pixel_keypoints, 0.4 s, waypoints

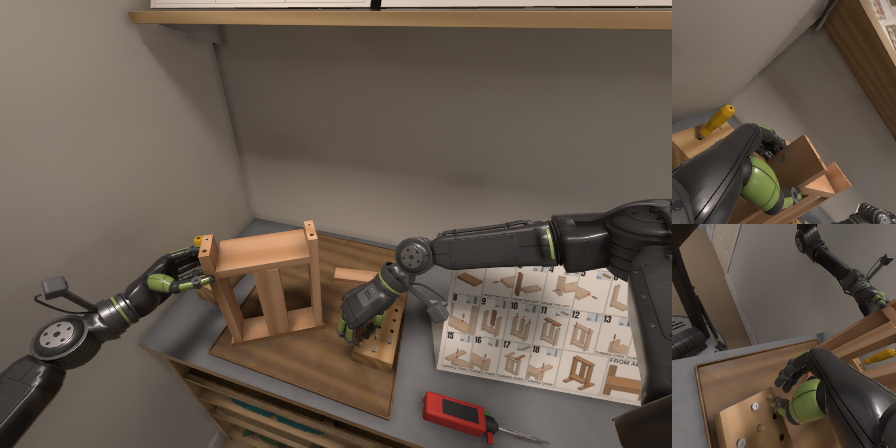R 53 239 578, 0 78 63, -94 21 -26, 12, tips 15 33 125, 23 60 125, 6 60 126, -10 40 66, -22 39 60. L -243 81 522, 97 -14 18, 22 60 -77, 53, tips 15 -14 124, 20 -82 125, 3 -82 125, -12 -82 121, -27 -77 109. Base. Head -13 38. Camera 638, 0 -79 -61

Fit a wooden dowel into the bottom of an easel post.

R528627539532671533516679531t500500500i500500500m500500500r500500500l500500499 L305577501372578512376546490t503448479i500530493m501518496r500507499l500500500 B500500500
